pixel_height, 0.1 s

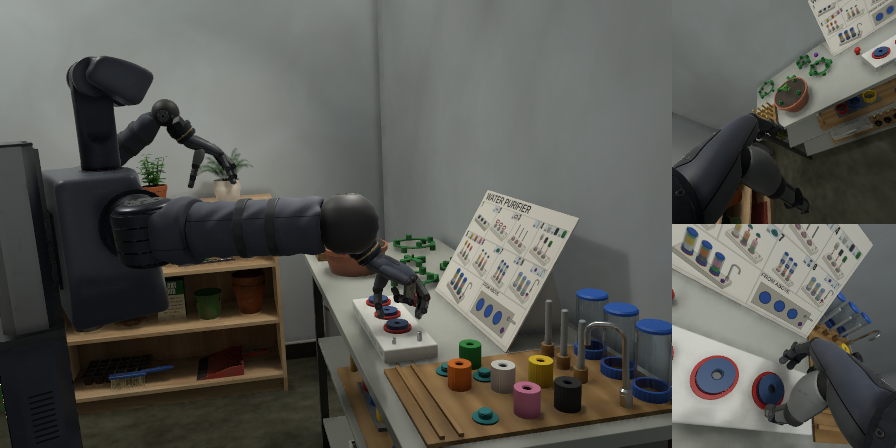R 113 431 1172, 1 100 0, 100 -1 -9, 63, tips 16 8 124, 24 86 126, 6 85 126, -10 40 65, -22 39 58. L -355 190 1619, 0 100 0, -93 0 -38, 96, tips 15 12 123, 21 -106 124, 4 -106 125, -13 -107 122, -28 -104 102. Base. Camera 502, -1 20 98, 100 5 0

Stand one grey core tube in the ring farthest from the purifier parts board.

R415309081500500500479t499512500i500489500m500488500r500500502l500500501 L211181313 B500500500
